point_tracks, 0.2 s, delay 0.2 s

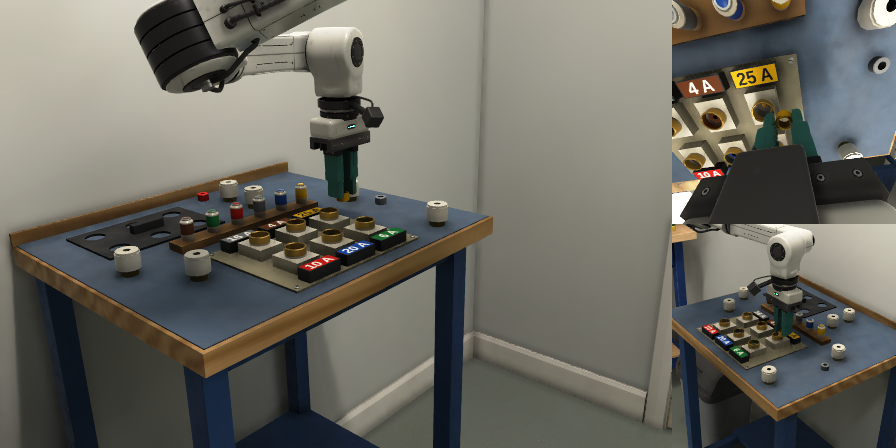R 11 -60 1115, 4 94 33, 69 -26 68, 21. Base. Camera 373, -3 -95 -32
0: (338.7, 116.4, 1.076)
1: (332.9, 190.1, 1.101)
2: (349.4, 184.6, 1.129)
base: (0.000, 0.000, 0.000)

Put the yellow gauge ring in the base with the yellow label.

0: (324.4, 121.6, 1.061)
1: (320.2, 195.7, 1.089)
2: (334.4, 191.0, 1.112)
